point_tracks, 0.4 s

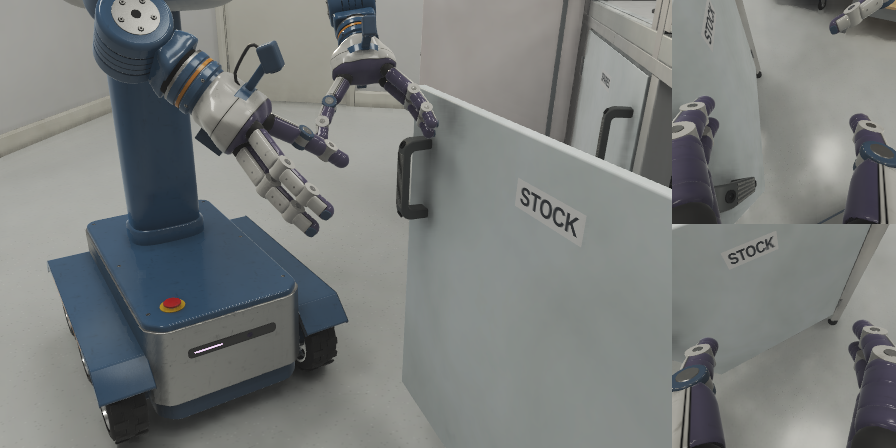R -11 -42 622, 79 59 16, -16 45 -88, 126, tips 0 -75 146, 12 74 147, -12 74 147. L 54 -129 822, 14 89 -43, -99 11 -9, 126, tips 0 75 145, 12 -74 147, -12 -74 147. Camera 874, -1 -92 -40
0: (228.4, 108.8, 0.602)
1: (335.5, 156.5, 0.686)
2: (310.8, 213.0, 0.558)
3: (0.000, -0.075, 0.146)
4: (0.012, 0.074, 0.147)
5: (-0.012, 0.074, 0.147)
10: (361.0, 58.6, 0.873)
11: (321.1, 132.8, 0.816)
12: (427.4, 122.6, 0.829)
13: (0.000, 0.075, 0.145)
14: (0.012, -0.074, 0.147)
15: (-0.012, -0.074, 0.147)

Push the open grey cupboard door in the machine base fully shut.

0: (228.5, 108.6, 0.602)
1: (335.6, 156.0, 0.686)
2: (311.3, 212.3, 0.558)
3: (0.000, -0.076, 0.146)
10: (379.4, 67.9, 0.882)
11: (342.1, 140.9, 0.821)
12: (446.2, 132.7, 0.840)
